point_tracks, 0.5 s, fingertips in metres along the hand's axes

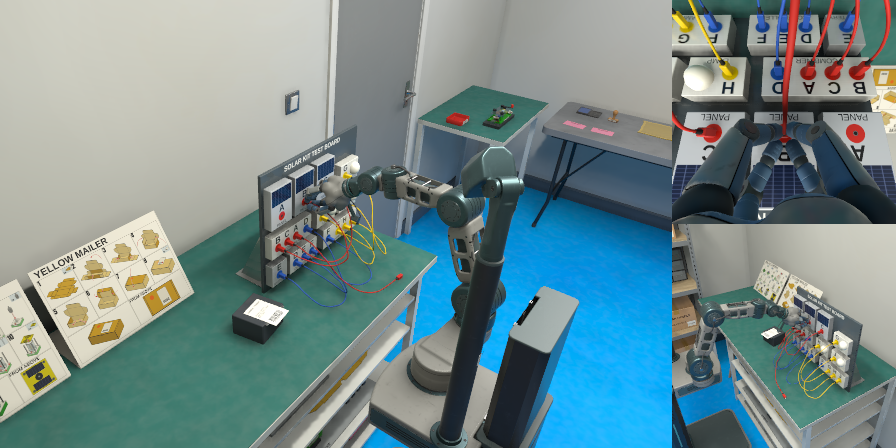R -74 -73 1815, -70 20 69, -71 -33 -62, 11, tips 0 -14 158, 16 0 161, 0 16 158, -16 0 158. Base. Camera 1214, 4 -84 -53
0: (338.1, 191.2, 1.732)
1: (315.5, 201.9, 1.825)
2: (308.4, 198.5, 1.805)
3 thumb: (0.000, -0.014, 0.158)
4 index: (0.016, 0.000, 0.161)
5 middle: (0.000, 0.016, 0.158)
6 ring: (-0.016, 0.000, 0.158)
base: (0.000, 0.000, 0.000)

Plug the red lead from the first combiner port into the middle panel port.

0: (338.8, 191.1, 1.729)
1: (315.8, 201.5, 1.821)
2: (309.0, 198.2, 1.802)
3 thumb: (0.000, -0.013, 0.154)
4 index: (0.012, 0.000, 0.159)
5 middle: (0.000, 0.020, 0.157)
6 ring: (-0.020, 0.000, 0.157)
